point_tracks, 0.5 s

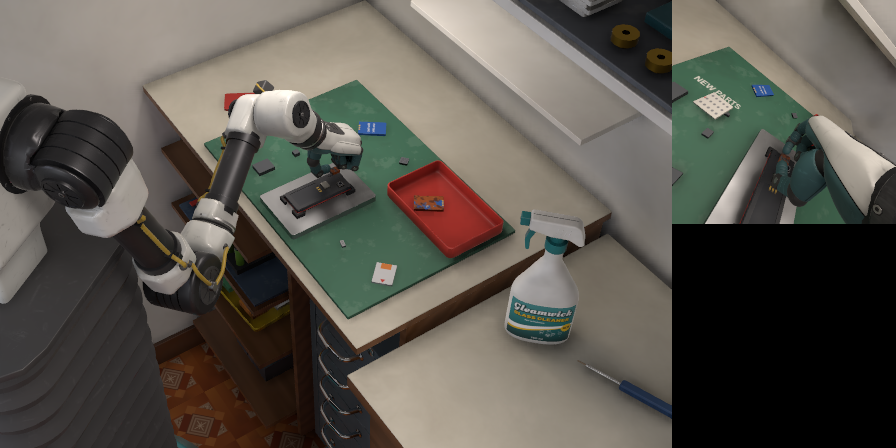R -3 -94 1777, 0 68 73, 84 -40 37, 4, tips 18 33 107, 18 59 108, 6 44 67, -10 41 60, -21 40 54. Base. Camera 2172, -1 -68 -73
0: (333.0, 119.5, 1.689)
1: (327.7, 173.1, 1.772)
2: (339.0, 168.0, 1.781)
3: (0.018, 0.033, 0.107)
4: (0.018, 0.059, 0.108)
5: (0.006, 0.044, 0.067)
6: (-0.010, 0.041, 0.060)
7: (-0.021, 0.040, 0.054)
base: (0.000, 0.000, 0.000)

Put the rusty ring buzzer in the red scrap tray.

0: (350.3, 122.7, 1.680)
1: (345.6, 176.4, 1.764)
2: (354.7, 171.4, 1.772)
3: (0.018, 0.035, 0.105)
4: (0.019, 0.055, 0.106)
6: (-0.011, 0.042, 0.060)
